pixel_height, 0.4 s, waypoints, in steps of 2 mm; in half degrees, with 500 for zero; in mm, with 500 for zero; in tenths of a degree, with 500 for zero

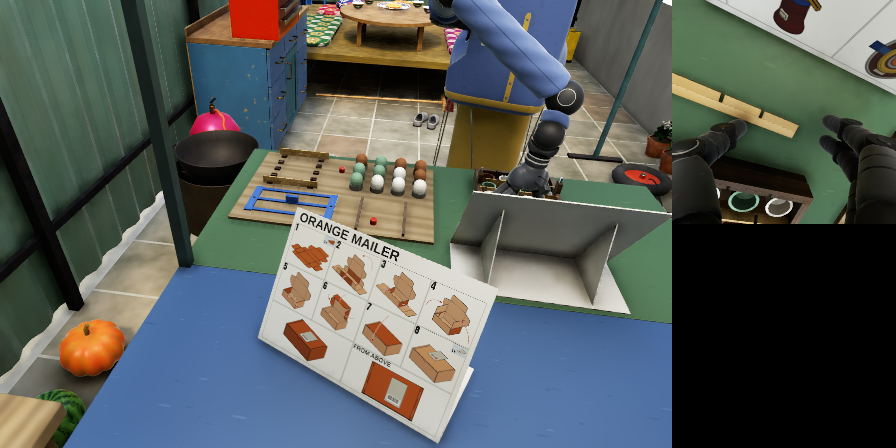R 533 745 1086, -13 99 -2, -98 -13 -14, 99, tips 0 -61 177, 15 60 178, -15 61 178. Base. Camera 1604, 2 59 81, 100 -3 0

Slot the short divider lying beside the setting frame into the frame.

R514214435500529498474t500509500i500481492m500482494
